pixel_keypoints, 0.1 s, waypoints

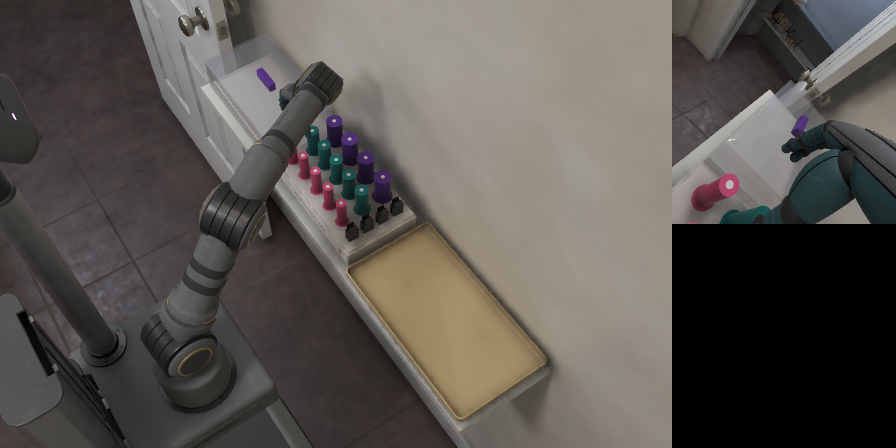R -80 -213 1580, 7 54 84, -53 -70 49, 79, tips 13 -7 104, 18 85 106, 3 85 106. Base. Camera 1347, -4 -55 -83

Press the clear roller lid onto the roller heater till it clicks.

R457279502473363502451320500t500499501i500500499m500500500 B501500500
